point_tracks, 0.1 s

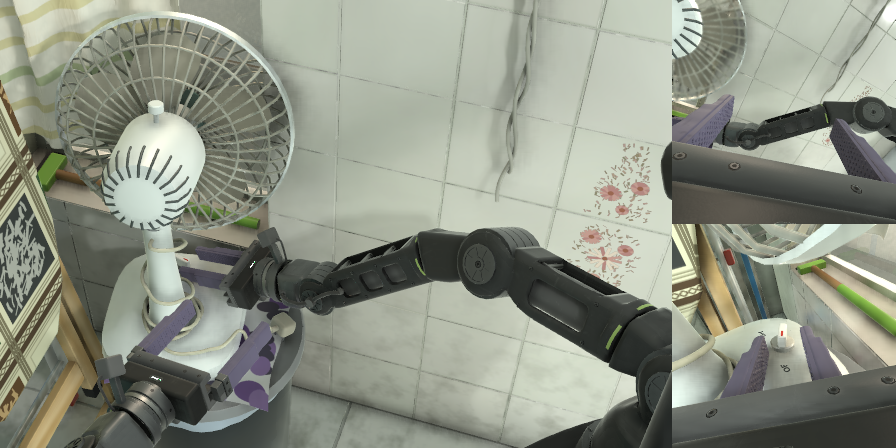R -235 67 1880, -83 -13 54, 48 -66 58, 38. L -143 126 1420, 50 -59 63, 85 20 -49, 110. Camera 1928, 2 -67 -74
0: (251.8, 273.6, 1.815)
1: (185.5, 274.8, 1.863)
2: (204.5, 251.1, 1.897)
10: (165.2, 386.5, 1.343)
11: (263.9, 334.7, 1.387)
12: (182.0, 310.2, 1.452)

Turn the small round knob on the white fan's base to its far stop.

0: (248.9, 274.7, 1.816)
1: (182.4, 275.4, 1.863)
2: (202.1, 253.0, 1.898)
10: (165.8, 385.1, 1.344)
11: (264.3, 333.3, 1.389)
12: (182.3, 309.0, 1.453)
